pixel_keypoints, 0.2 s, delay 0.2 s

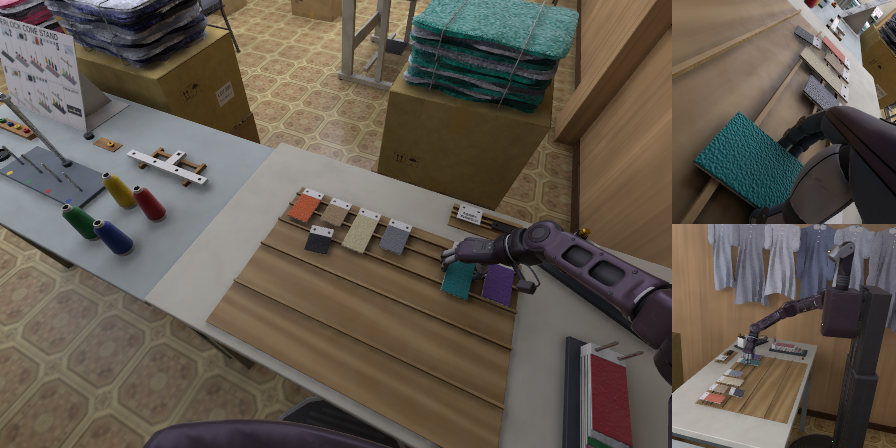R 287 110 705, 0 59 81, -90 -36 26, 54, tips 12 6 104, 20 73 105, 6 73 105, -8 34 53, -18 33 48. Base. Head 15 54. Camera 1438, 0 -58 -81

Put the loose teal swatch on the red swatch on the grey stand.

R644526490636576494611561489t500509500i499494500m500495499r500500496l500501496 B500500500
